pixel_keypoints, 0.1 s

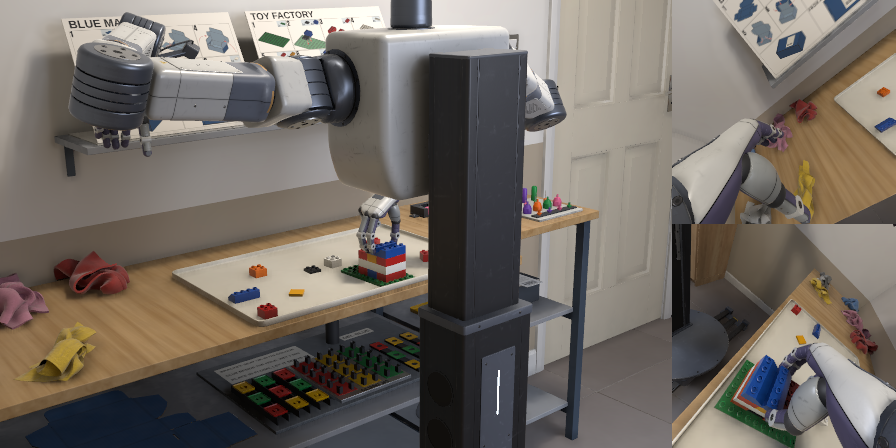R 108 49 1944, 4 96 26, -77 19 -60, 58, tips 15 12 124, 24 84 125, 7 84 125, -10 43 56, -22 41 51. L -368 -143 1514, 3 96 27, 59 20 -78, 96, tips 15 12 123, 21 -106 124, 4 -106 125, -13 -107 122, -28 -104 102. Base. Camera 658, -3 -96 -27

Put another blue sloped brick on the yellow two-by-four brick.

R544455500558524501531535499t500498500i501502500m500502500r500500500l500500500 L292283500 B500500500
